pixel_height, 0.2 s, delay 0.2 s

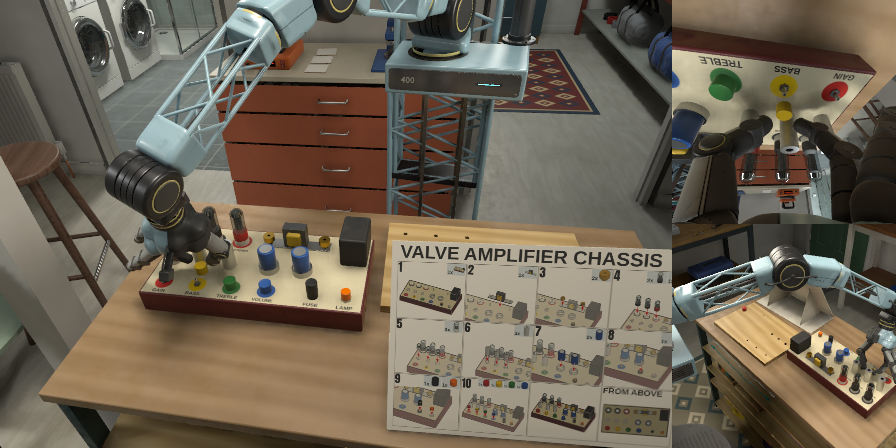R -307 609 701, -3 90 43, -100 -6 7, 28, tips 0 -28 175, 30 123 159, 0 23 177, -30 123 158. Base. Camera 708, -3 61 79, 100 5 0

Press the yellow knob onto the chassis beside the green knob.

R197260089500500500503t500499501i500502498m500503501r500502499 B500500500
